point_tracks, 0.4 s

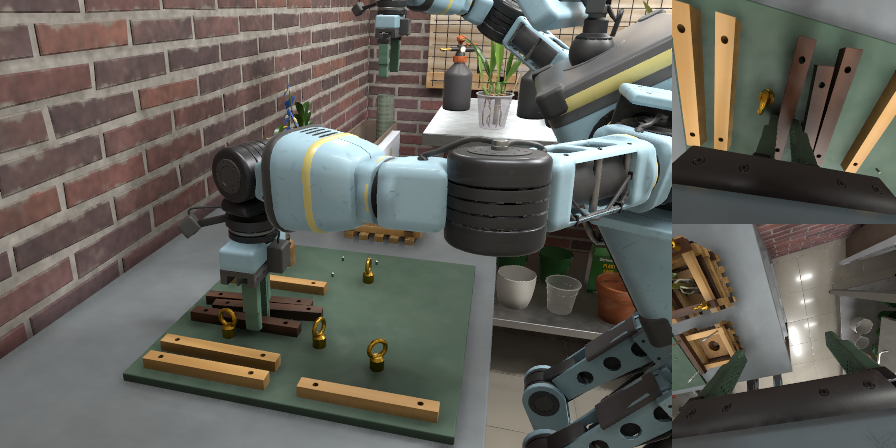R 125 -365 1332, 0 93 36, 29 -35 89, 110. L -107 127 778, 0 93 37, 27 -35 90, 18. Base. Camera 433, 0 -93 -36
0: (390.0, 14.2, 1.288)
1: (382.1, 71.4, 1.274)
2: (393.6, 65.6, 1.390)
10: (252.6, 234.5, 0.734)
11: (262.3, 308.3, 0.794)
12: (251.5, 321.8, 0.761)
base: (0.000, 0.000, 0.000)

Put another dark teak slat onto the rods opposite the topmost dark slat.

10: (252.3, 226.4, 0.731)
11: (259.6, 304.1, 0.783)
12: (253.8, 311.1, 0.766)
